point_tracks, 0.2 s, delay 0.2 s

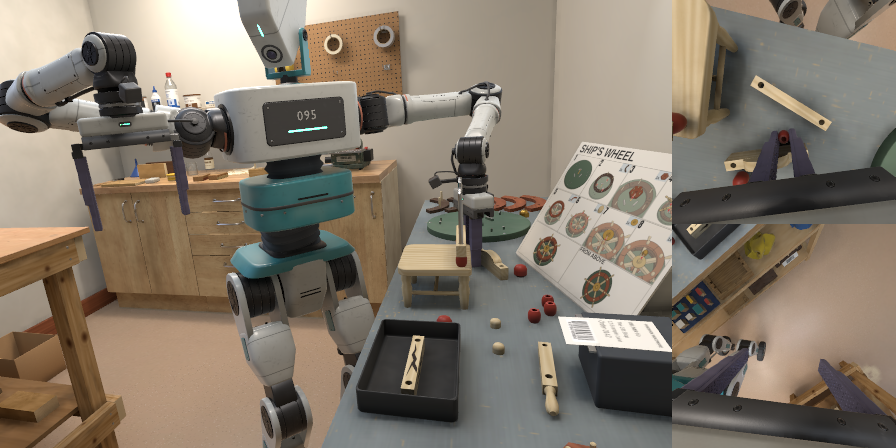R -330 -16 750, 9 96 25, -87 20 -44, 128. L 326 85 1045, 9 96 25, -8 -25 97, 19. Base. Camera 392, -9 -96 -25
0: (127.3, 143.1, 0.720)
1: (186.3, 206.1, 0.783)
2: (93.6, 222.5, 0.718)
10: (471.5, 209.8, 1.014)
11: (469.0, 256.2, 1.063)
12: (475.2, 261.5, 1.026)
base: (0.000, 0.000, 0.000)

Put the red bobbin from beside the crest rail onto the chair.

10: (470.7, 175.7, 0.990)
11: (469.8, 225.7, 1.030)
12: (473.2, 227.9, 1.011)
